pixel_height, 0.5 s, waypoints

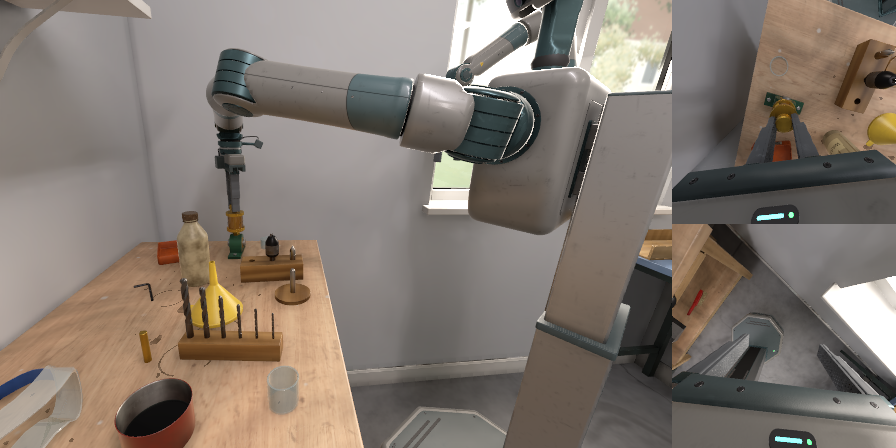R 396 83 1073, 0 100 0, 74 0 67, 128. L -314 250 927, 0 100 0, 54 0 -84, 28. Base. Camera 407, 1 30 95, 100 -4 0

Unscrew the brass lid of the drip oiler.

R447157324 L233206157501376500472 B500500499
